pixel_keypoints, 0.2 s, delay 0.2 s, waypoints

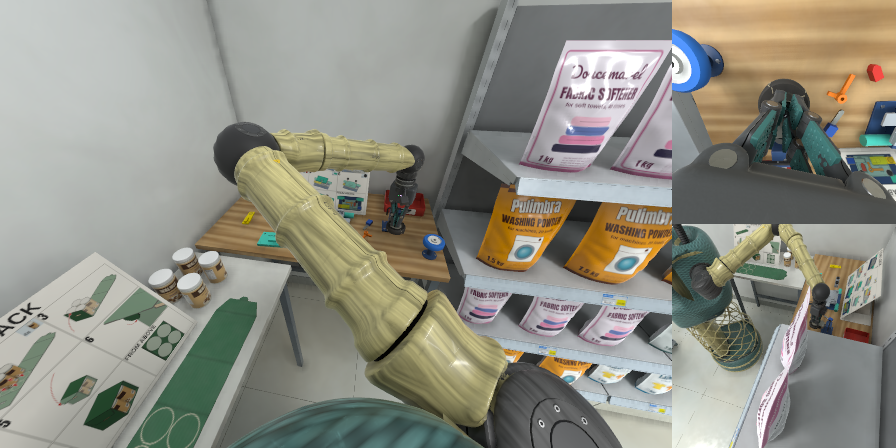R 227 -16 831, 0 79 61, -88 -29 38, 8. Base. Head -30 38. Camera 601, 0 -79 -62

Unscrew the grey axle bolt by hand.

R566450499562493502557491497 E504498
